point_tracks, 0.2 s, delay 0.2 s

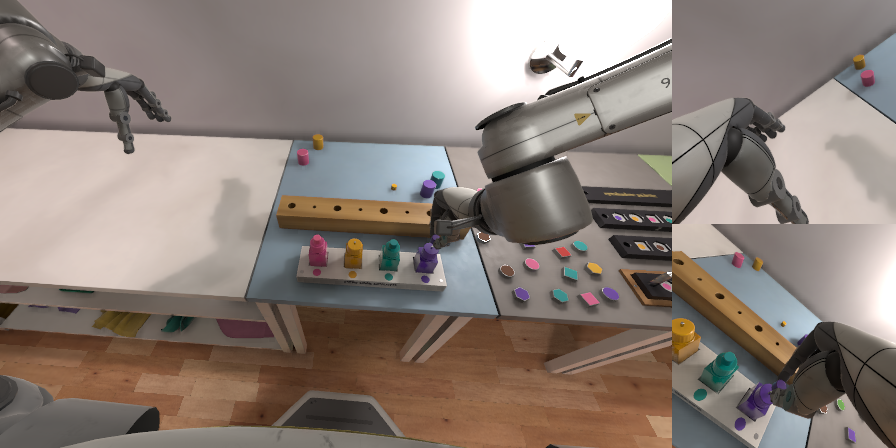R 195 26 509, 0 64 77, -3 -77 64, 2, tips 17 38 134, 17 65 135, 7 48 68, -11 47 60. L -397 -197 558, 0 64 77, -7 77 -64, 104, tips 9 10 133, 25 -112 135, 6 -113 135, -11 -113 131. Base. Camera 538, 0 -64 -77
0: (458.4, 190.9, 0.417)
1: (437.6, 241.1, 0.502)
2: (434.5, 231.8, 0.517)
3: (0.017, 0.038, 0.134)
4: (0.017, 0.065, 0.135)
5: (0.007, 0.048, 0.068)
6: (-0.011, 0.047, 0.060)
10: (109.6, 67.3, 0.466)
11: (130.2, 146.5, 0.518)
12: (161.3, 114.7, 0.597)
13: (0.009, 0.010, 0.133)
14: (0.025, -0.112, 0.135)
15: (0.006, -0.113, 0.135)
16: (-0.011, -0.113, 0.131)
base: (0.000, 0.000, 0.000)

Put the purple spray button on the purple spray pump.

0: (455.2, 198.2, 0.429)
1: (435.3, 245.7, 0.515)
2: (432.6, 237.3, 0.527)
3: (0.017, 0.048, 0.130)
4: (0.018, 0.055, 0.132)
10: (109.8, 67.4, 0.466)
11: (130.3, 146.5, 0.519)
12: (161.4, 114.7, 0.598)
base: (0.000, 0.000, 0.001)
